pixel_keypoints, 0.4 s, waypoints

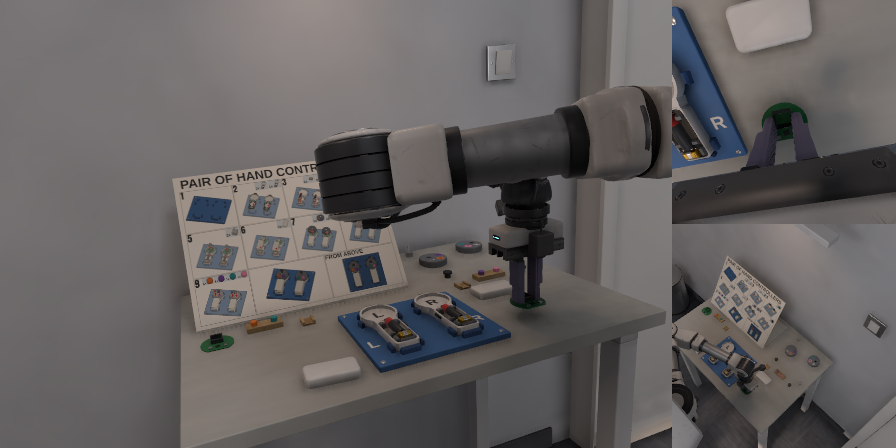R 318 116 771, 9 97 23, 95 -16 28, 20. Base. Camera 361, -9 -97 -23

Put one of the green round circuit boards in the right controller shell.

R618479541618582532628579525 B500500500
